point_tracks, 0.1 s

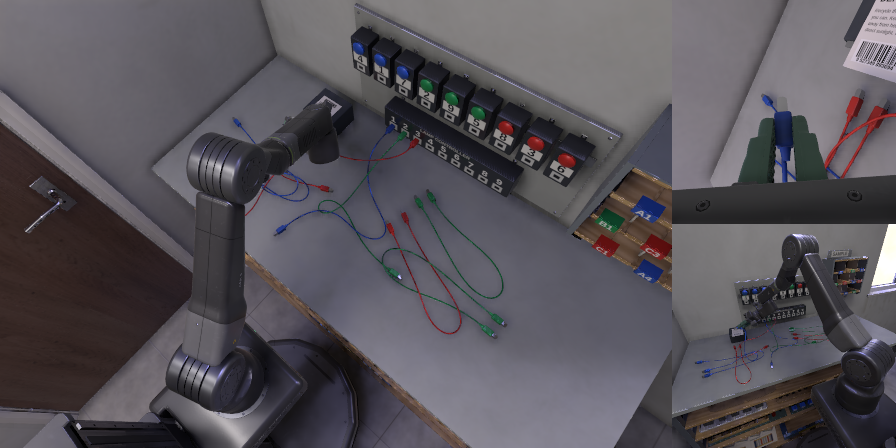R -129 -281 1231, -43 -41 80, 80 23 55, 13. Base. Camera 1145, -12 -43 -90
0: (305.7, 134.7, 1.135)
1: (284.7, 122.1, 1.222)
2: (294.7, 126.2, 1.240)
base: (0.000, 0.000, 0.000)

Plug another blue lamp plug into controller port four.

0: (325.2, 145.0, 1.122)
1: (306.2, 128.9, 1.210)
2: (311.6, 132.3, 1.222)
